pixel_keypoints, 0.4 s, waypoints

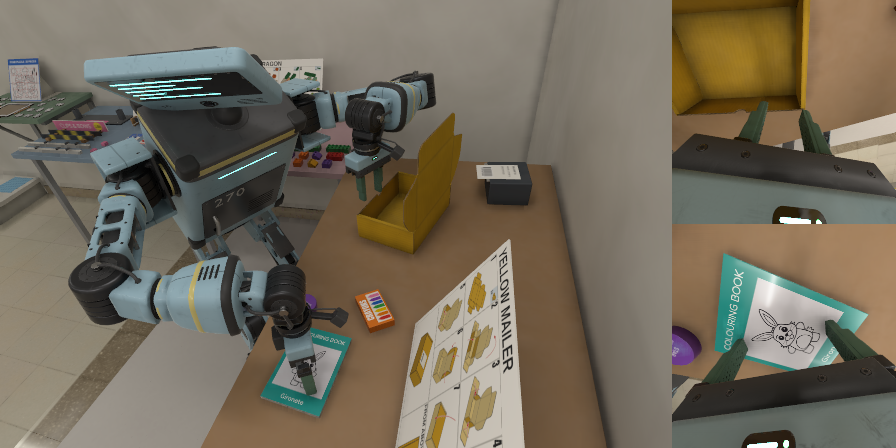R -60 276 797, 12 78 62, 21 59 -78, 109. L 90 -86 1038, 11 78 62, -76 47 -45, 45. Base. Camera 720, -12 -78 -62

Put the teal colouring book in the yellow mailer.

R436688394455721376446772435 L515430420511504421527483431 B500500500
